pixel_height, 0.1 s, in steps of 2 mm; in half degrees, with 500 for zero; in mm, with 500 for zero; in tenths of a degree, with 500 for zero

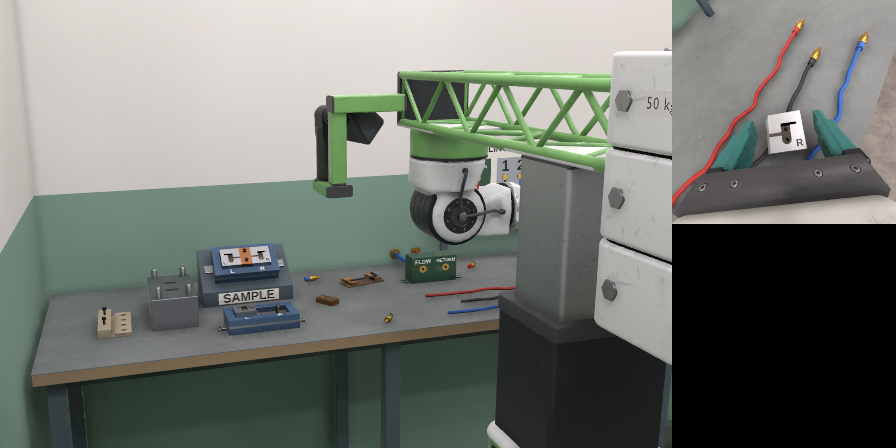R 599 587 1890, 42 71 56, 80 0 -60, 78. Base. Camera 1455, 0 22 98, 100 1 0

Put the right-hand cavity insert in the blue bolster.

R561282428500500500500 B500500500
